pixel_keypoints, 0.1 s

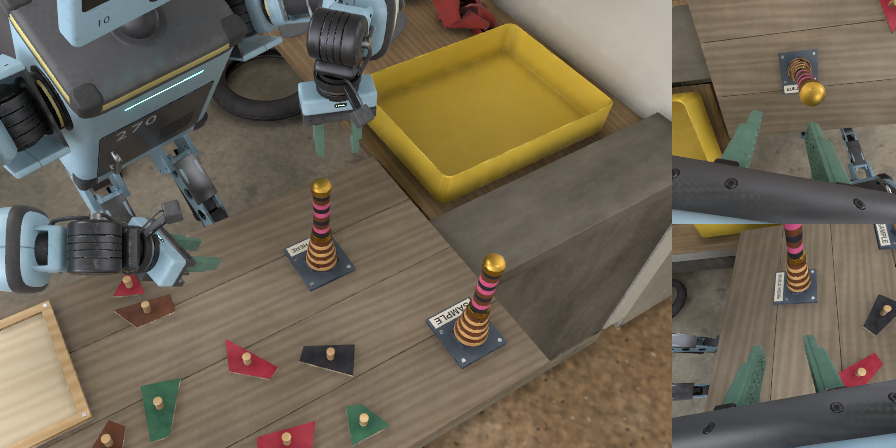R -215 48 1044, 51 8 86, 68 58 -45, 41. L 2 -127 1053, 0 62 78, -98 15 -12, 46. Base. Camera 1033, 1 -63 -78

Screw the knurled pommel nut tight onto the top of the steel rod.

R310538500 L519268522497359520536351520 B500500500
